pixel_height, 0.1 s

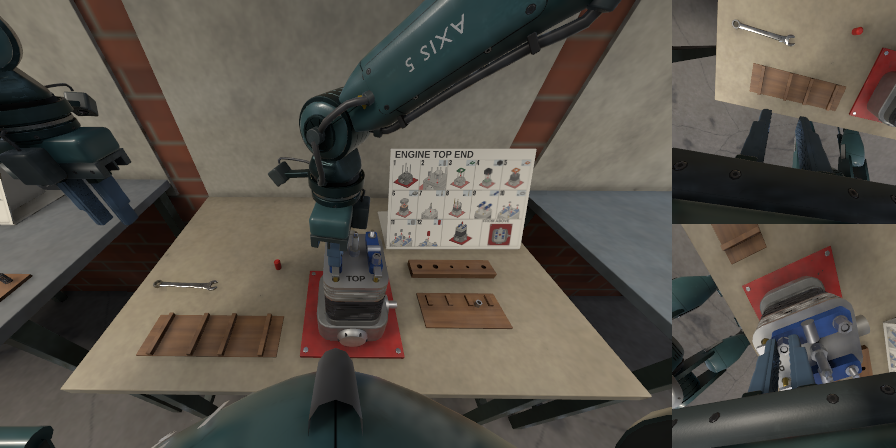R 0 285 248, 0 100 1, 17 -1 99, 13. L -332 211 261, 0 100 -1, 100 0 0, 29. Base. Head 0 41. Camera 527, 0 66 75, 100 0 0

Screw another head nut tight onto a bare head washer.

R335253243501500500487 L113214316 B500500500
